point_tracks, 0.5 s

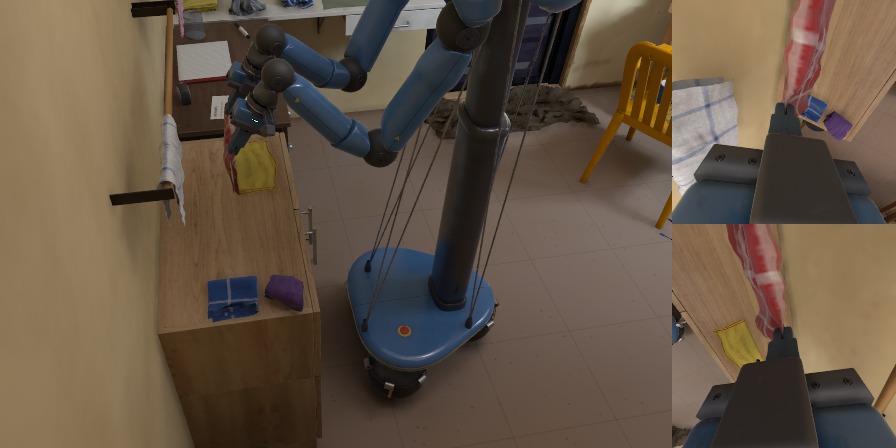R -278 -302 1642, -53 66 53, -83 -27 -49, 2. L -250 -187 1527, -53 66 53, 83 28 49, 2. Base. Camera 2124, 1 -71 -71
0: (250.2, 72.1, 1.578)
1: (233.3, 109.7, 1.647)
2: (225.6, 106.7, 1.637)
10: (255.7, 109.4, 1.464)
11: (237.0, 148.1, 1.532)
12: (228.8, 145.1, 1.521)
base: (0.000, 0.000, 0.000)

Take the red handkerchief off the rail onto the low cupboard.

0: (252.1, 90.0, 1.616)
1: (235.2, 126.0, 1.684)
2: (228.4, 123.4, 1.675)
10: (257.3, 127.9, 1.501)
11: (238.7, 164.8, 1.569)
12: (231.4, 162.2, 1.559)
